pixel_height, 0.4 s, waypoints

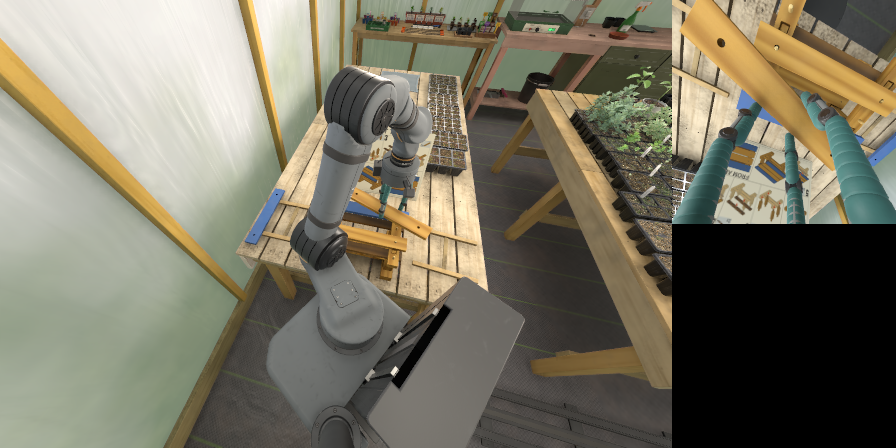R 178 593 501, 0 100 1, -61 1 -79, 71. Base. Camera 834, 0 81 59, 100 0 0

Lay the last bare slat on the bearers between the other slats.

R368209217500465500490 B500500500
